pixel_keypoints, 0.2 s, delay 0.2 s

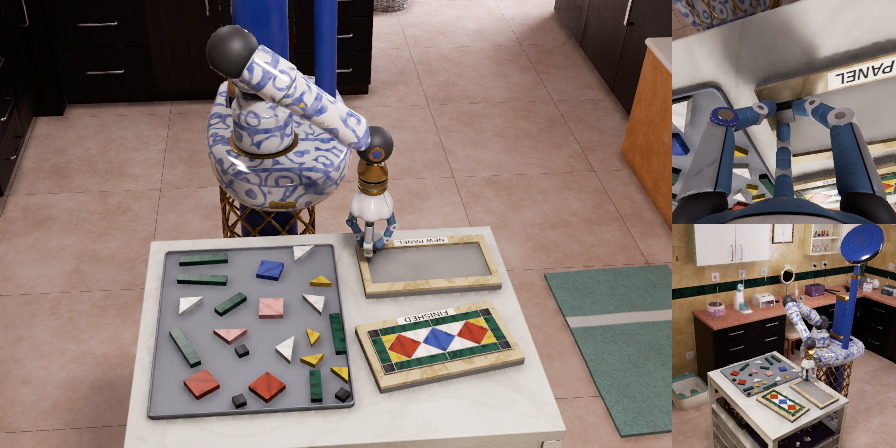R 73 46 1817, -1 79 61, 79 38 -49, 22, tips 0 -19 146, 16 9 146, -17 9 146. Base. Camera 2001, 1 -79 -61

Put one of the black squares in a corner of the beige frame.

R535462500524524501542537499t500499500i501500500m499500500 B500500500
